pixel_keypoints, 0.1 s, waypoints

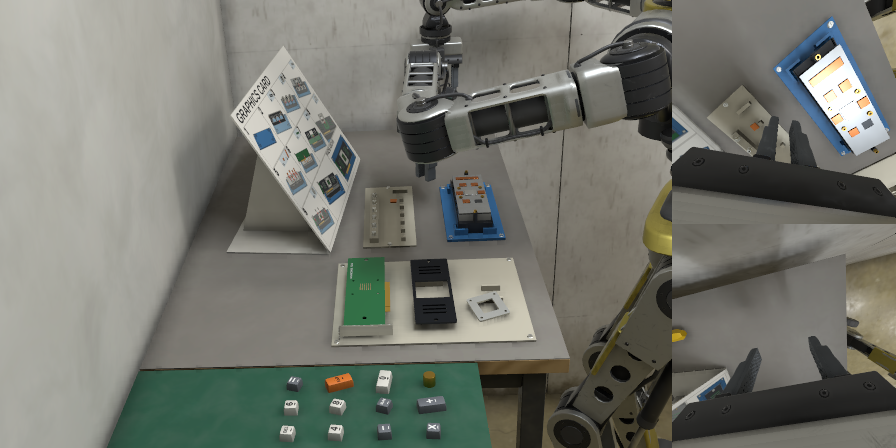R 224 -290 1833, 6 88 46, 100 -4 -7, 67. L 173 -100 1587, 7 88 46, 58 34 -74, 17. Base. Camera 722, -7 -89 -46

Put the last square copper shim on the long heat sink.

R598226500579306500618304500 L571338505576430504569419506 B500500500
